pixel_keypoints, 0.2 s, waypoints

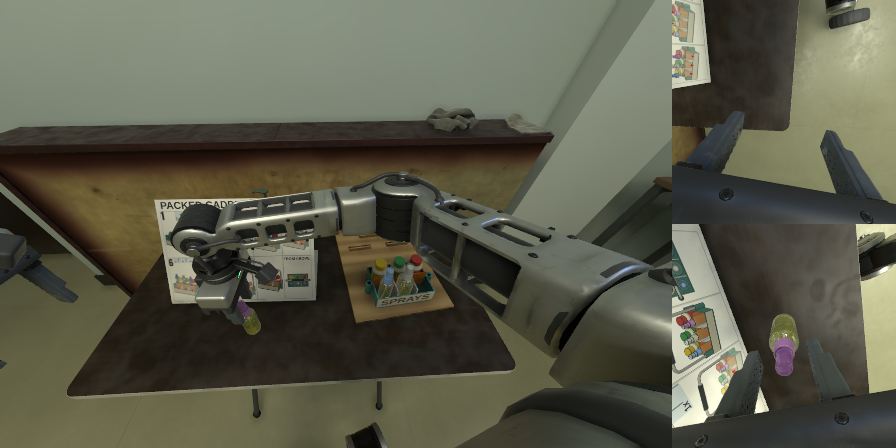R -191 167 455, 0 75 66, 2 66 -75, 44. L -392 129 286, 0 75 66, -12 65 -75, 75. Base. Head -19 41. Camera 527, 0 -75 -66

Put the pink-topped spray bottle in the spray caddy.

R388572519411604515403648517 L109561500 B500500500
